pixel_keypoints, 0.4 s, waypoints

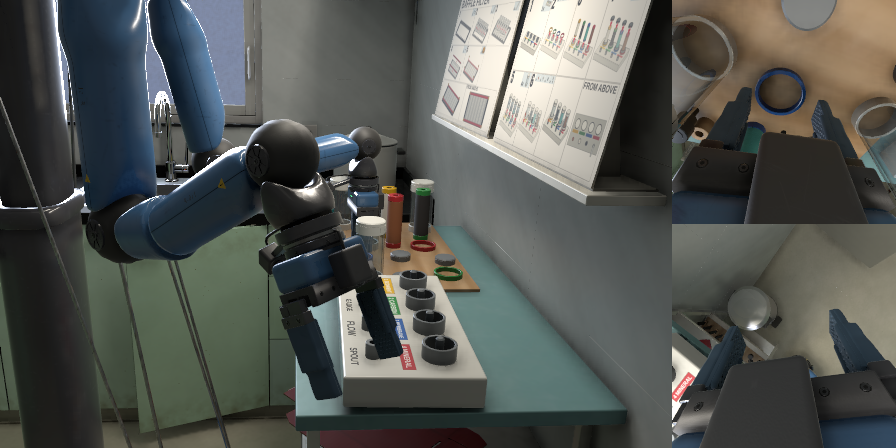R 23 141 611, 34 94 -3, -63 21 -75, 94. L 58 40 1387, -2 96 29, 19 29 -94, 68. Base. Camera 486, 2 -96 -28

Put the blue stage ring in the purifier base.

R480539501 L525468508528553508519534507 B500500500
